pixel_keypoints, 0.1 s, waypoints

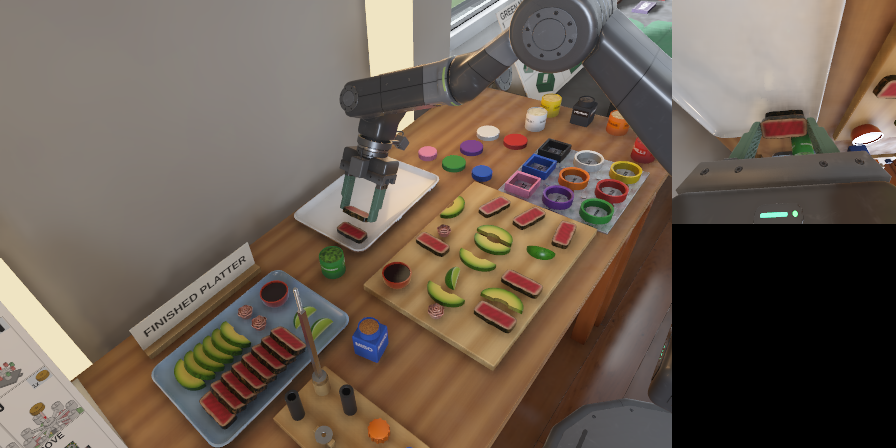R 48 -30 984, -20 91 36, 74 38 -56, 64. Base. Camera 693, -12 -74 -67

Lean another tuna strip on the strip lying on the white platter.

R534407511508479509537499513 B501500500
